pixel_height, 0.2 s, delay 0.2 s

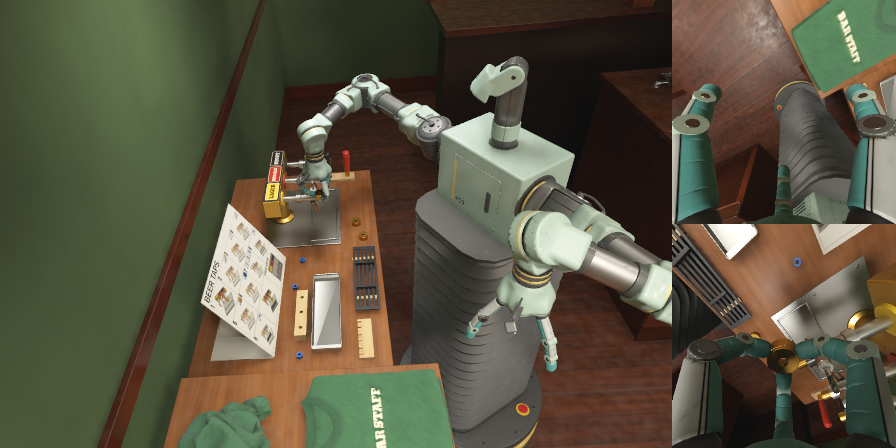R -133 969 1290, 0 100 0, -45 0 89, 27, tips 0 -23 132, 18 12 132, -18 10 131. L 274 753 547, 0 100 0, -100 0 3, 142, tips 0 82 147, 71 -41 147, -71 -41 147. Base. Camera 1204, -5 65 76, 100 8 0

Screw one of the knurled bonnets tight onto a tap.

R311173284500466500485t500507496i491493494m507496495 L515330450500500500500 B500500500
